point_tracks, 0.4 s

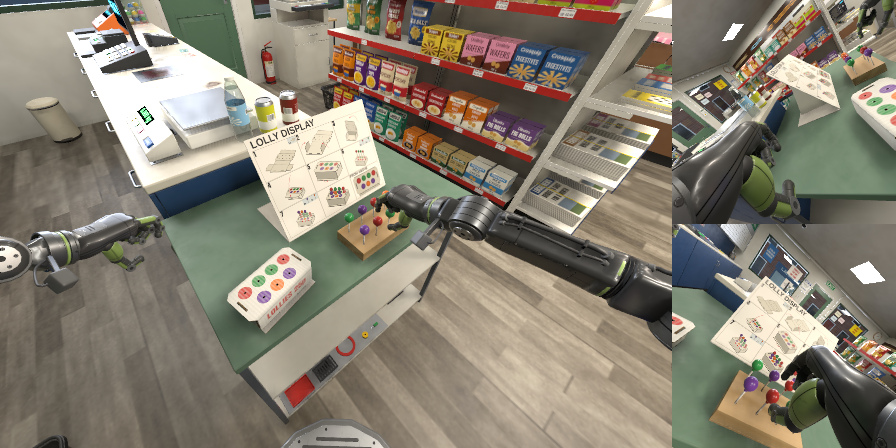R 122 -17 657, -27 37 89, -54 -82 18, 23, tips 15 20 124, 15 73 125, 6 44 74, -10 40 66, -21 39 60. L -402 53 580, 17 43 89, -42 85 -33, 28, tips 16 -17 107, 16 -77 108, 6 -44 74, -10 -41 66, -22 -39 59. Base. Camera 1381, 0 -69 -72
0: (409.4, 193.6, 0.550)
1: (389.3, 223.4, 0.653)
2: (379.2, 209.1, 0.661)
3: (0.015, 0.020, 0.124)
4: (0.015, 0.073, 0.125)
5: (0.006, 0.044, 0.074)
6: (-0.010, 0.040, 0.066)
7: (-0.021, 0.039, 0.060)
10: (99.5, 224.1, 0.474)
11: (144.9, 257.0, 0.572)
12: (159.0, 237.7, 0.588)
13: (0.016, -0.017, 0.107)
14: (0.016, -0.077, 0.108)
15: (0.006, -0.044, 0.074)
16: (-0.010, -0.041, 0.066)
17: (-0.022, -0.039, 0.059)
base: (0.000, 0.000, 0.000)

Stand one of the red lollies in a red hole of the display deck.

0: (410.3, 193.1, 0.555)
1: (390.0, 222.5, 0.658)
2: (380.1, 208.0, 0.666)
4: (0.015, 0.073, 0.126)
6: (-0.010, 0.040, 0.067)
7: (-0.021, 0.039, 0.059)
10: (96.6, 224.4, 0.473)
11: (143.0, 256.7, 0.572)
12: (157.3, 237.5, 0.587)
13: (0.015, -0.017, 0.107)
14: (0.016, -0.076, 0.107)
16: (-0.010, -0.041, 0.065)
